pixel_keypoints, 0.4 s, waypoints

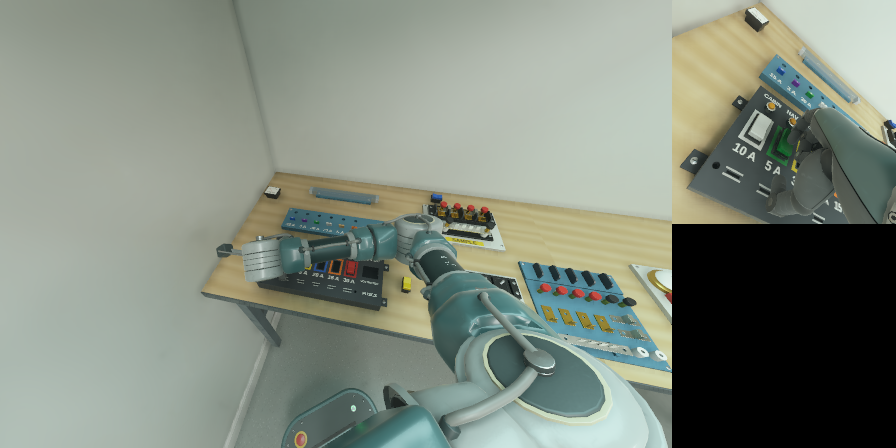R -133 116 641, 0 65 76, 20 -74 64, 26, tips 16 18 107, 16 76 107, 7 43 74, -10 40 66, -21 39 59. Base. Camera 608, 0 -66 -75

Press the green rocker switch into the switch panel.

R448532533451580525458555532t500500500i500500500m500500500r500500500l500499500 B500500500
